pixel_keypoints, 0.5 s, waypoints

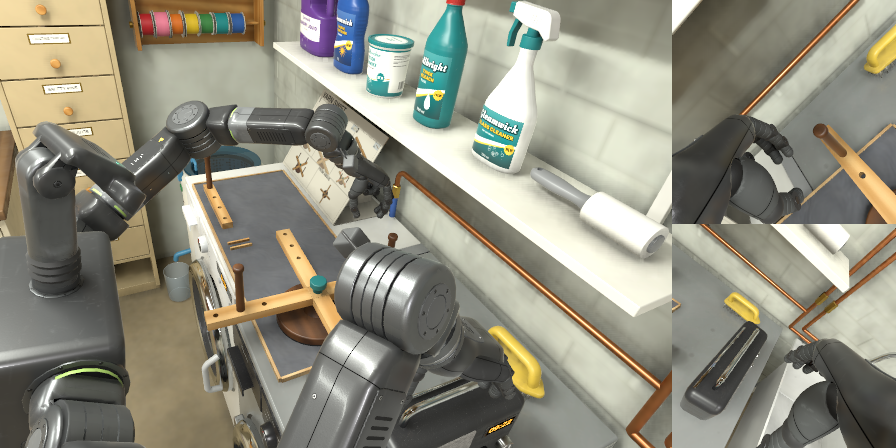R 115 185 504, -8 82 57, 89 -19 41, 96, tips 15 -12 123, 21 106 124, 4 106 125, -13 107 122, -28 104 102. L 71 -28 994, -8 82 57, -96 10 -27, 37, tips 15 -21 124, 24 -73 126, 6 -73 125, -10 -40 66, -21 -39 60. Base. Camera 762, 8 -82 -57

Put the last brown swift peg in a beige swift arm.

R627631501558772500640719500 L467376616453445606477440611t500500500i500500500m500500500r500500500l500500500 B500500500
